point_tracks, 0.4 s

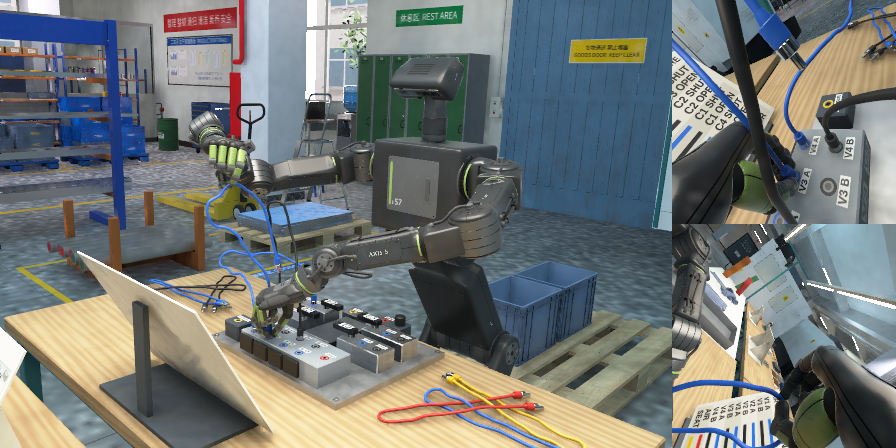R -219 -76 1269, 4 91 -41, 56 -36 -74, 0, tips 18 36 107, 19 52 109, 7 45 63, -10 43 56, -22 42 51. L -141 233 1336, -16 93 32, 98 18 -5, 3, tips 16 -40 123, 24 -62 125, 6 -53 124, -10 -43 56, -22 -41 51. Base. Camera 612, 3 -97 -23
0: (230.4, 136.3, 1.318)
1: (226.7, 188.0, 1.276)
2: (230.9, 184.1, 1.261)
3: (0.018, 0.036, 0.107)
4: (0.019, 0.052, 0.109)
5: (0.007, 0.045, 0.063)
6: (-0.010, 0.043, 0.056)
7: (-0.022, 0.042, 0.051)
10: (277.0, 280.4, 1.297)
11: (275.1, 331.3, 1.335)
12: (264.9, 329.3, 1.336)
13: (0.016, -0.040, 0.123)
14: (0.024, -0.062, 0.125)
15: (0.006, -0.053, 0.124)
16: (-0.010, -0.043, 0.056)
17: (-0.022, -0.041, 0.051)
base: (0.000, 0.000, 0.000)

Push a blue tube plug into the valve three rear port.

0: (229.8, 136.5, 1.317)
1: (226.1, 188.2, 1.276)
2: (230.3, 184.3, 1.261)
3: (0.018, 0.044, 0.103)
4: (0.020, 0.045, 0.104)
6: (-0.010, 0.043, 0.055)
7: (-0.021, 0.042, 0.051)
10: (277.1, 280.3, 1.298)
11: (275.2, 331.0, 1.337)
12: (266.2, 329.4, 1.337)
13: (0.016, -0.049, 0.120)
14: (0.022, -0.052, 0.122)
15: (0.006, -0.051, 0.123)
16: (-0.011, -0.043, 0.056)
17: (-0.021, -0.041, 0.051)
